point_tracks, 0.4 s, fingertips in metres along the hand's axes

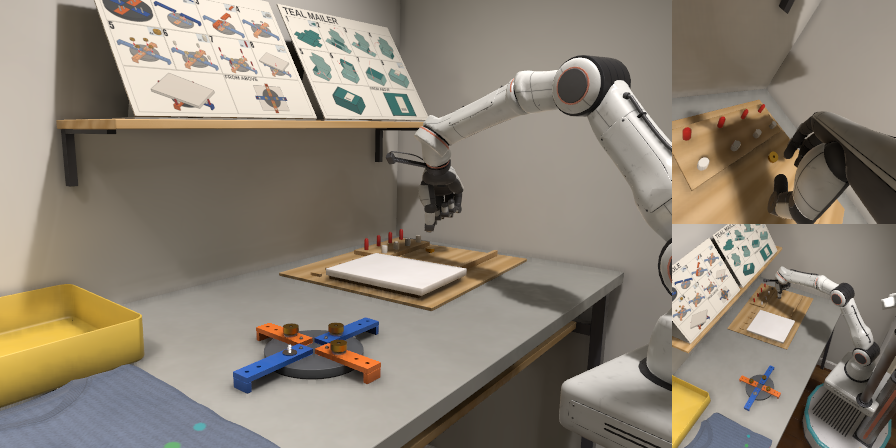R 259 21 1488, 1 99 16, 28 -16 95, 17, tips 24 39 154, 24 94 157, 9 62 105, -14 57 94, -31 56 85. Base. Camera 358, 0 -98 -18
0: (431.2, 186.6, 1.469)
1: (429.6, 231.8, 1.470)
2: (431.2, 229.5, 1.506)
3 thumb: (0.024, 0.039, 0.154)
4 index: (0.024, 0.094, 0.157)
5 middle: (0.009, 0.062, 0.105)
6 ring: (-0.014, 0.057, 0.094)
7 little: (-0.031, 0.056, 0.085)
base: (0.000, 0.000, 0.000)

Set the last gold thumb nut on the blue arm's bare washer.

0: (437.3, 199.4, 1.515)
1: (435.6, 243.2, 1.517)
2: (436.8, 240.5, 1.553)
3 thumb: (0.024, 0.039, 0.155)
6 ring: (-0.015, 0.057, 0.093)
7 little: (-0.030, 0.056, 0.085)
